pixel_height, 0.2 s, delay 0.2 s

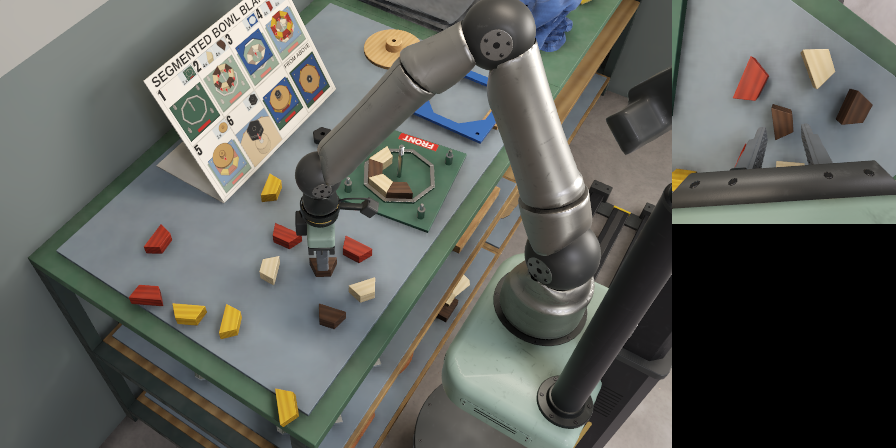R -34 1092 761, 1 100 0, 2 0 -100, 44. Camera 1162, -1 80 61, 100 1 0

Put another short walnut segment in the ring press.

R322255060500500500500
